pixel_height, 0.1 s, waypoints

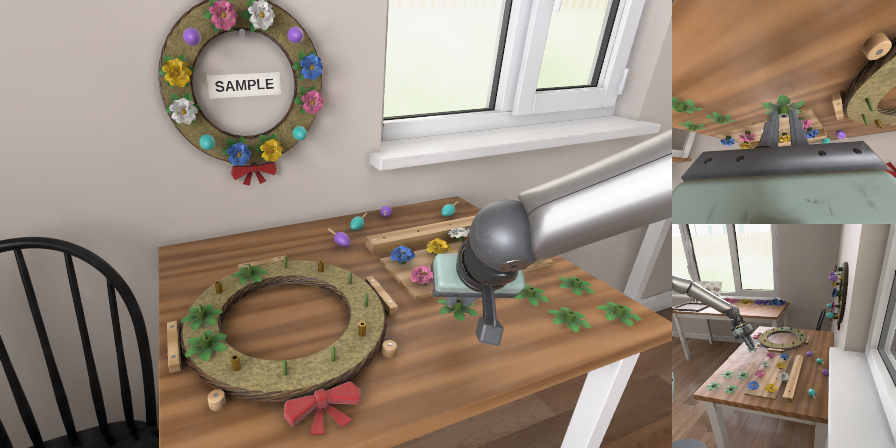R 191 391 524, 3 81 59, -100 1 4, 14. Base. Camera 454, 0 45 89, 100 0 0

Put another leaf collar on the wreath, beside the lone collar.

R411271087494469499486 B500500500
